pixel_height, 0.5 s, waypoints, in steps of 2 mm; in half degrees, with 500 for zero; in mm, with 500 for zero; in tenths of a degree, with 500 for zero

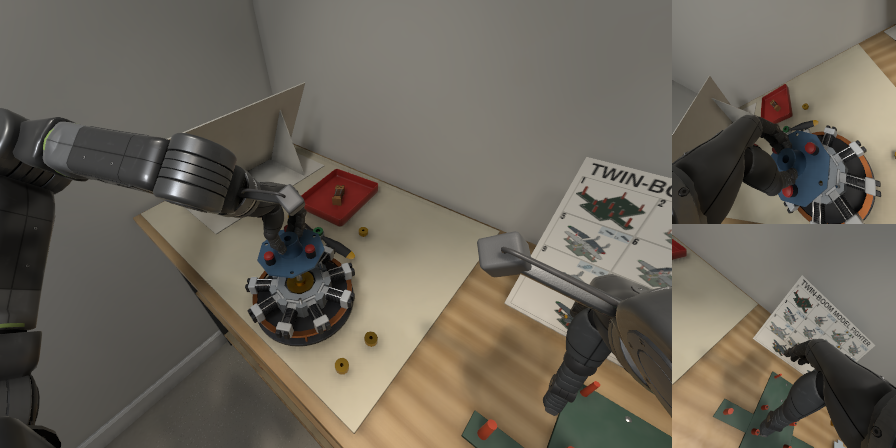R 217 324 136, 0 100 0, 67 0 74, 96, tips 15 -12 123, 21 106 124, 4 106 125, -13 107 122, -28 104 102. L -112 366 367, 0 100 0, -37 0 -93, 28, tips 15 -24 124, 24 -67 125, 6 -68 125, -10 -43 56, -22 -41 51. Base. Camera 1398, -5 68 73, 100 8 0

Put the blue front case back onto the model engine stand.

R570351537500500500500 L290241513500501500486t503472491i498515495m500514495r500500500l500500500 B500500500
